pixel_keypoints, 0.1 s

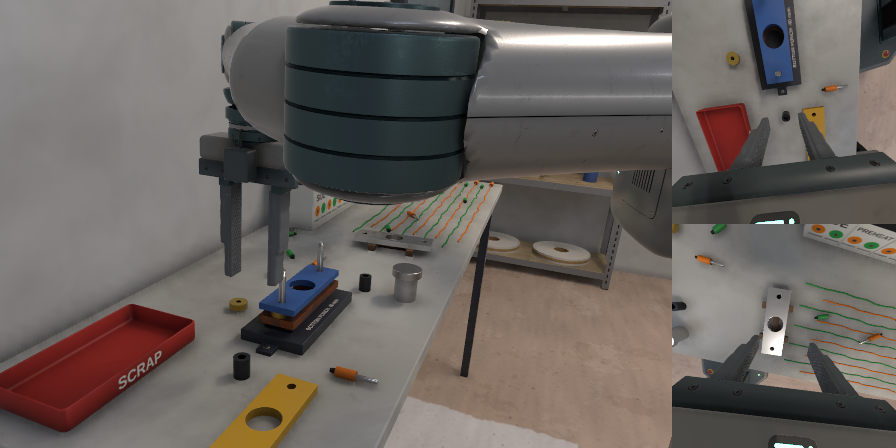R 155 -89 1164, -5 95 30, 28 -27 92, 84. L -104 58 666, -6 95 30, 93 16 -34, 50. Base. Camera 1194, 6 -95 -29

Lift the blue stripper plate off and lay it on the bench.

R573358500 L445404590469540584418525587 B500500500
